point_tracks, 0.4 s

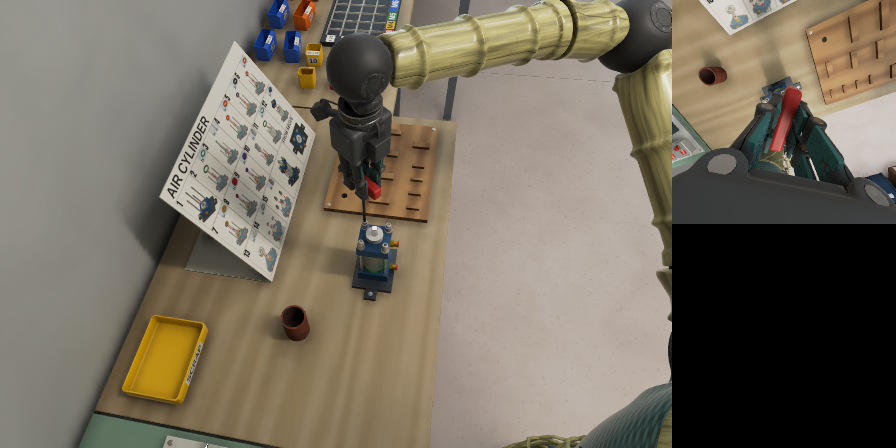R 44 -74 851, 6 56 82, 76 -56 33, 17. Base. Camera 921, -7 -56 -83
0: (359.8, 127.8, 0.752)
1: (352.9, 185.0, 0.845)
2: (369.3, 173.3, 0.857)
base: (0.000, 0.000, 0.000)

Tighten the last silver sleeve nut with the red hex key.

0: (361.2, 128.0, 0.753)
1: (356.9, 178.8, 0.853)
2: (368.7, 179.9, 0.850)
